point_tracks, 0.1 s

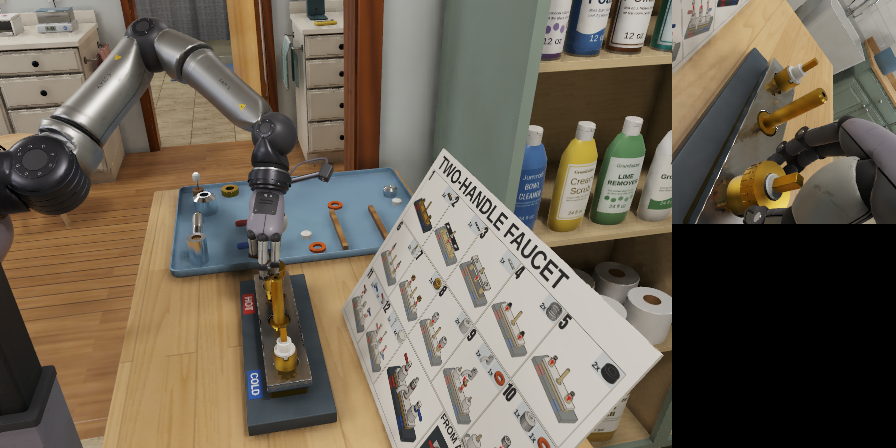R -98 65 826, -6 88 47, -6 46 -88, 30, tips 13 16 104, 20 60 105, 5 59 106, -8 36 47. Base. Camera 1438, -1 -86 -50
0: (271.2, 194.2, 0.770)
1: (273.5, 257.1, 0.848)
2: (268.1, 274.7, 0.804)
3: (0.013, 0.016, 0.104)
4: (0.020, 0.060, 0.105)
5: (0.005, 0.059, 0.106)
6: (-0.008, 0.036, 0.047)
base: (0.000, 0.000, 0.000)

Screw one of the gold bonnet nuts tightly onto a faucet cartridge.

0: (272.1, 196.5, 0.770)
1: (276.0, 261.1, 0.843)
2: (266.0, 272.8, 0.813)
3: (0.014, 0.036, 0.099)
4: (0.019, 0.049, 0.102)
5: (0.005, 0.048, 0.101)
6: (-0.008, 0.035, 0.048)
